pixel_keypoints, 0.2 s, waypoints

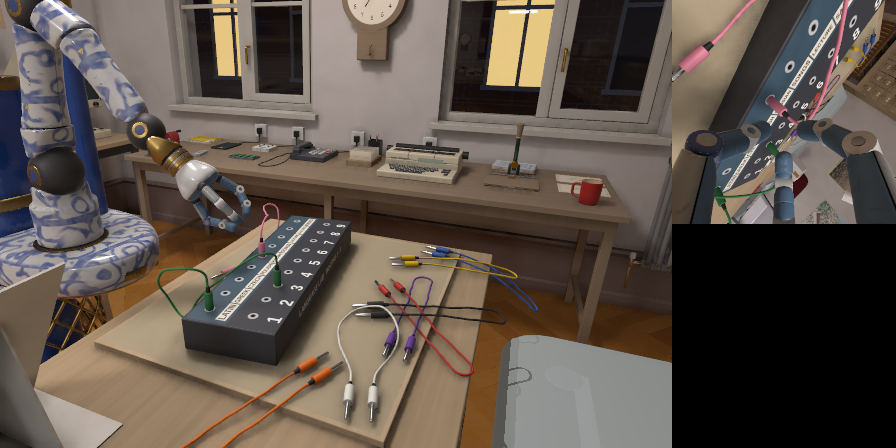R -205 -11 923, 71 70 10, 67 -62 -40, 28, tips 0 -22 146, 19 11 146, -19 11 147. Base. Camera 478, 1 -93 -36

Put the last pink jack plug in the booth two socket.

R360418499395492494407473500t500503500i497498499m503498499
